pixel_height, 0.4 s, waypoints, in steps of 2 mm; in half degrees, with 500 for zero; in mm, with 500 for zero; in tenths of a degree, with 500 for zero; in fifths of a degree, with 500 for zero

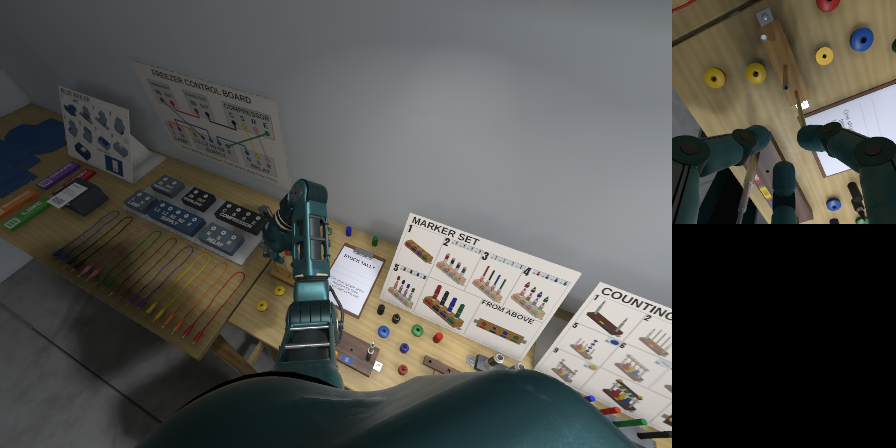R -128 689 420, 0 100 0, 98 0 17, 25, tips 0 -21 152, 18 10 152, -18 10 153. Base. Head -35 52. Camera 1662, 0 79 62, 100 0 0

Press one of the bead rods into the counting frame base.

R295254481501501500501t500500500i500501500m500501500 B500500500 E500500
